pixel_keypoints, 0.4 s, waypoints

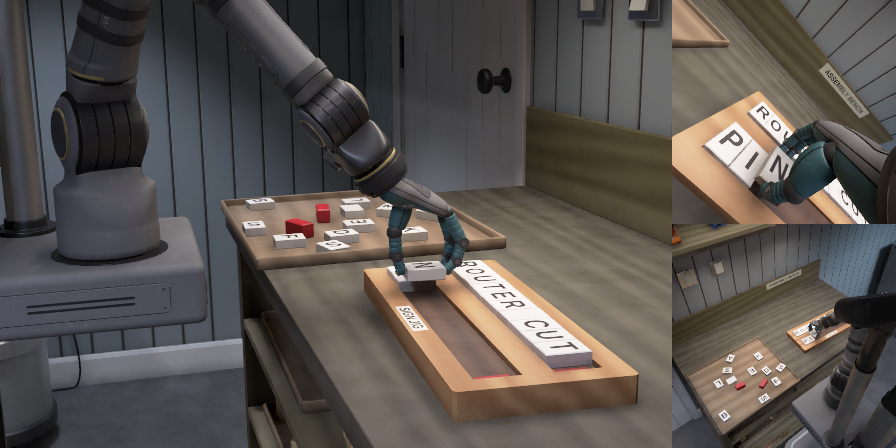R 106 49 1141, 3 97 23, 99 -7 14, 42, tips 12 11 104, 17 65 106, 3 66 105. Base. Camera 369, -3 -97 -23

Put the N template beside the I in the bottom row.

R584416493565566493603562492t501515498i500490499m500495499 B500500500
